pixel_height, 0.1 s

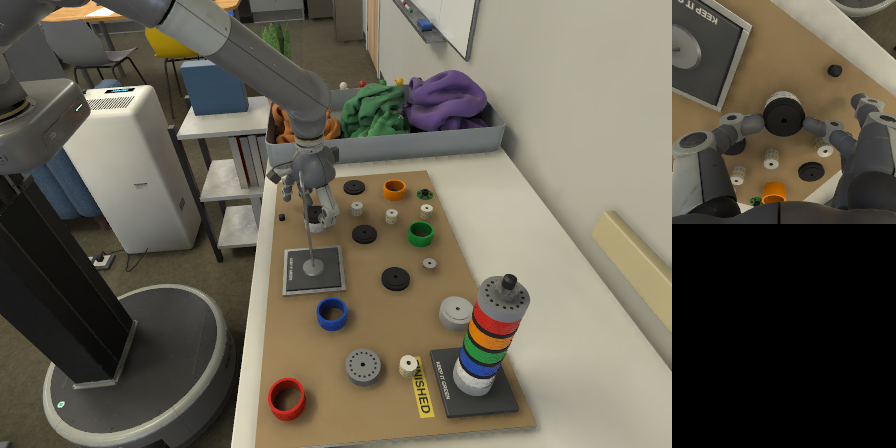R -77 574 690, -2 100 1, -52 -2 86, 49, tips 0 -37 160, 30 96 176, 0 35 163, -30 94 176. Base. Camera 626, -3 67 75, 100 5 0

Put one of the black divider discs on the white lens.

R315210054500500500503t500499501i500511494m500501501r500511495
